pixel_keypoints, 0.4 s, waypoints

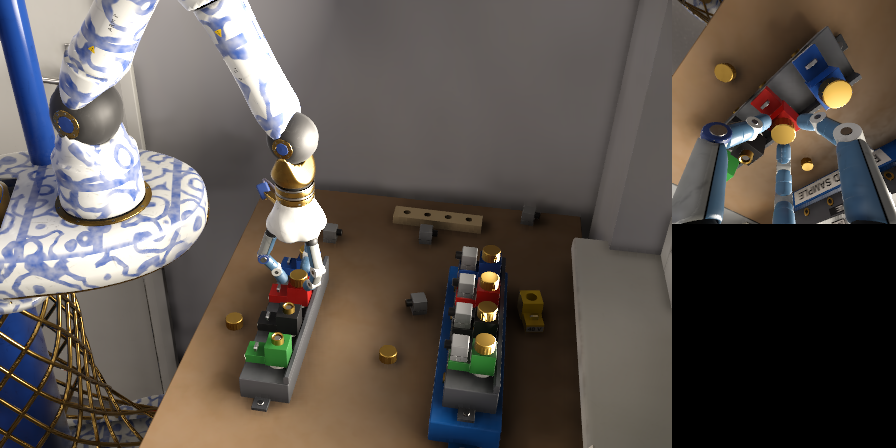R -60 80 1340, 1 81 58, 99 -8 10, 35, tips 0 -25 147, 22 13 147, -23 12 147. Base. Camera 1758, 0 -82 -58

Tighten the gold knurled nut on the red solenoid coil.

R458482500446579496478566505i500499500m500499500 B500500500
